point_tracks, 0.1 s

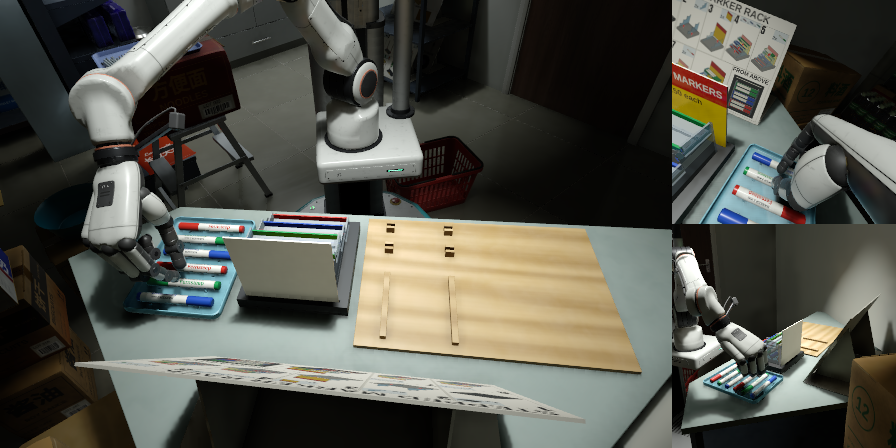R -282 77 726, 33 69 64, -17 71 -68, 0, tips 22 51 175, 23 78 176, 9 61 102, -14 57 91, -30 56 82. Base. Camera 593, -7 -72 -69
0: (127.5, 219.1, 0.649)
1: (175.0, 262.9, 0.733)
2: (169.9, 271.9, 0.719)
3: (0.022, 0.051, 0.175)
4: (0.023, 0.078, 0.176)
5: (0.009, 0.061, 0.102)
6: (-0.014, 0.057, 0.091)
7: (-0.030, 0.056, 0.082)
base: (0.000, 0.000, 0.000)

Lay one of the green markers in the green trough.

0: (134.4, 230.1, 0.667)
1: (180.5, 270.3, 0.753)
2: (175.0, 281.1, 0.737)
3: (0.021, 0.048, 0.177)
4: (0.022, 0.085, 0.178)
5: (0.009, 0.062, 0.105)
6: (-0.014, 0.057, 0.094)
7: (-0.030, 0.056, 0.085)
